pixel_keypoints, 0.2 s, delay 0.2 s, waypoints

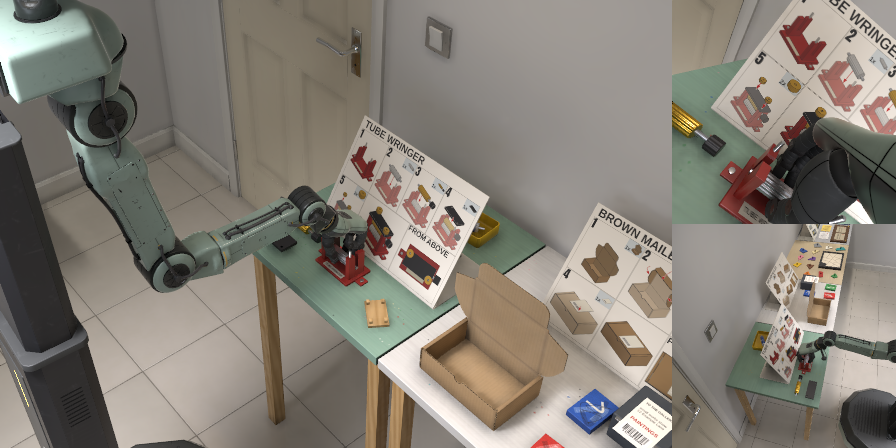R 16 70 2092, 1 75 66, 76 -43 49, 25, tips 20 32 149, 31 75 150, 9 75 149, -13 51 67. Base. Camera 1479, 0 -75 -66

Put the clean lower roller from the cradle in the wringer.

R506471490496536488515519493t499493500i500510500m499511500r500497508 B500500500
